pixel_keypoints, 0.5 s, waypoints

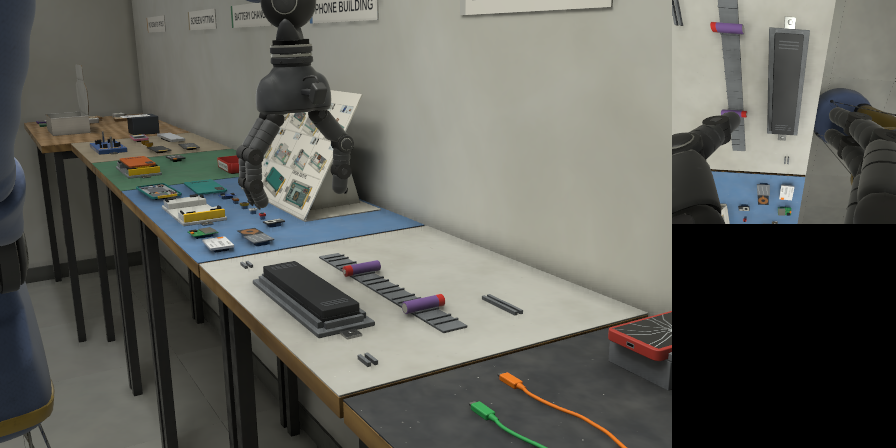R -55 -56 1092, 4 96 26, -89 15 -42, 111, tips 0 -67 177, 15 66 178, -15 66 178. Base. Camera 402, -3 -97 -25

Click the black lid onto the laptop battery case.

R454311498496425497419441498t500500500i500500500m500500500 B500500500
